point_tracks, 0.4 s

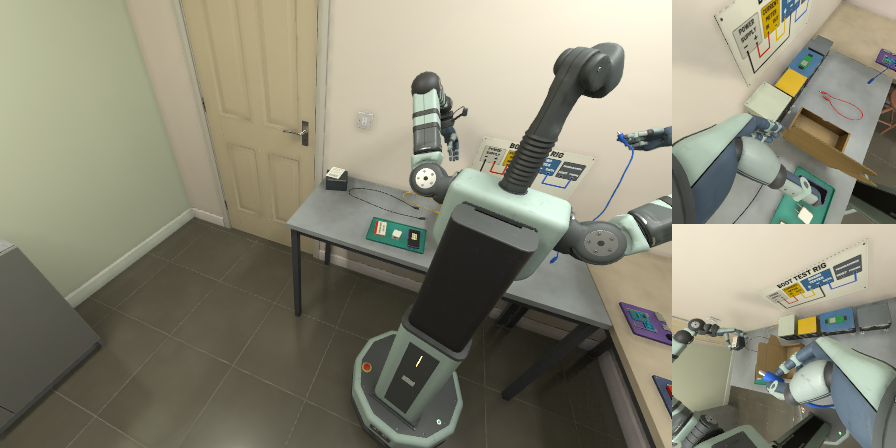R 867 -258 845, -99 1 14, 14 11 98, 3, tips 13 28 104, 13 48 106, 6 38 54, -9 36 48. L 491 -293 1181, -7 99 -14, -61 -15 -77, 81, tips 13 10 103, 18 -89 104, 3 -89 105, -11 -90 102. Base. Camera 1666, 7 -77 -64
0: (669.5, 135.1, 0.829)
1: (626.8, 135.7, 0.834)
2: (620.2, 138.8, 0.856)
3: (0.013, 0.028, 0.104)
4: (0.013, 0.048, 0.106)
5: (0.006, 0.038, 0.054)
6: (-0.009, 0.036, 0.048)
10: (452.2, 126.5, 1.198)
11: (448.2, 149.0, 1.142)
12: (455.2, 157.3, 1.220)
13: (0.013, 0.010, 0.103)
14: (0.018, -0.089, 0.104)
15: (0.003, -0.089, 0.105)
16: (-0.011, -0.090, 0.102)
base: (0.000, 0.000, 0.000)

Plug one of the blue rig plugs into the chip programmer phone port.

0: (669.6, 135.1, 0.828)
1: (626.5, 136.0, 0.835)
2: (620.7, 138.7, 0.855)
3: (0.014, 0.035, 0.102)
4: (0.014, 0.040, 0.103)
10: (452.3, 126.5, 1.198)
11: (448.2, 149.0, 1.142)
12: (455.2, 157.3, 1.220)
base: (0.006, -0.004, 0.000)
